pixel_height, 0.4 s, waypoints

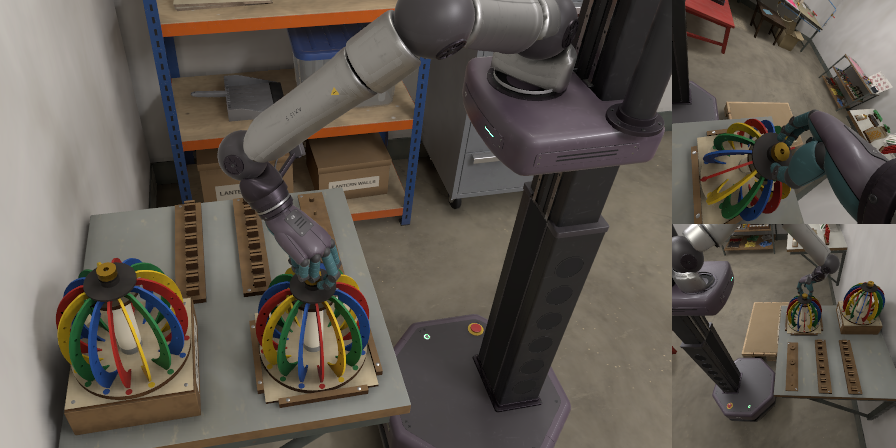R -30 782 735, -1 100 0, 84 0 -53, 35, tips 15 22 124, 24 72 125, 6 72 125, -10 40 66, -21 39 59. Base. Camera 991, 1 67 74, 100 -1 0

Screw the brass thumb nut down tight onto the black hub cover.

R311273209500505500489t501508499i500494500m500494499r500500500l500500500 B500500500
